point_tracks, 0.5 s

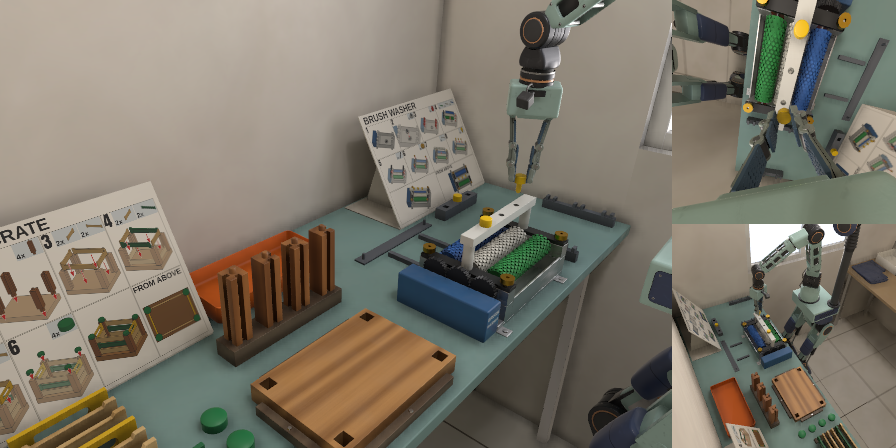R 384 -109 1158, 0 89 45, -97 -12 22, 22. Base. Camera 654, 0 -89 -45
0: (529.9, 113.3, 1.104)
1: (531.2, 171.1, 1.153)
2: (510.0, 169.2, 1.163)
base: (0.000, 0.000, 0.000)

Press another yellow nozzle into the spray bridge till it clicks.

0: (527.7, 124.1, 1.109)
1: (524.0, 180.8, 1.160)
2: (513.8, 179.9, 1.165)
